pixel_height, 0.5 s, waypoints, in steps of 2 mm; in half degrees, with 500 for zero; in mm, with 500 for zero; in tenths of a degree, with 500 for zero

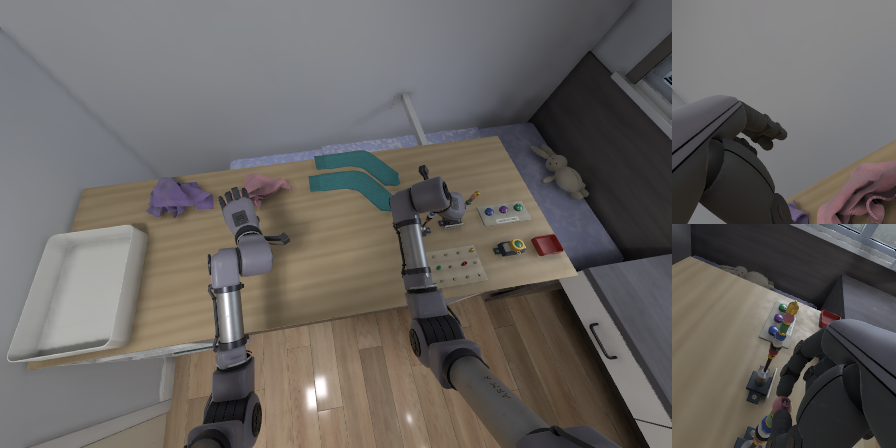R 316 684 381, -4 97 25, 100 2 7, 4, tips 16 31 108, 22 57 110, 5 44 66, -12 41 59, -28 39 53. L -262 655 356, -30 82 49, 31 57 -76, 96, tips 15 12 123, 26 -105 124, 5 -106 125, -16 -106 122, -40 -102 103. Base. Camera 1673, 0 90 43, 100 0 0

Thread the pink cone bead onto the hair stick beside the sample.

R436207492500500500496t501503499i500497498m500500500r500500500l500500500 L247209509 B500500500
